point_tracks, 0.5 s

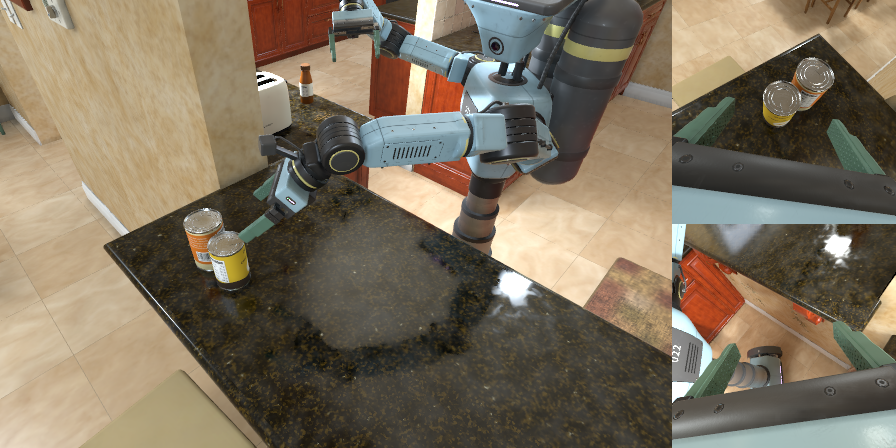R 55 -471 1167, 8 99 -15, -100 8 1, 110. L -145 -20 752, -73 49 47, 6 -64 77, 110. Camera 647, -1 -76 -65
0: (351.2, 14.4, 1.185)
1: (378.0, 51.6, 1.166)
2: (331.4, 55.6, 1.168)
10: (300.3, 175.3, 0.695)
11: (261.0, 190.9, 0.802)
12: (245.8, 236.0, 0.702)

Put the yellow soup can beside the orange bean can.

0: (351.1, 14.4, 1.185)
1: (377.9, 51.6, 1.166)
2: (331.3, 55.6, 1.168)
10: (300.2, 174.3, 0.694)
11: (260.9, 190.0, 0.800)
12: (245.6, 235.1, 0.701)
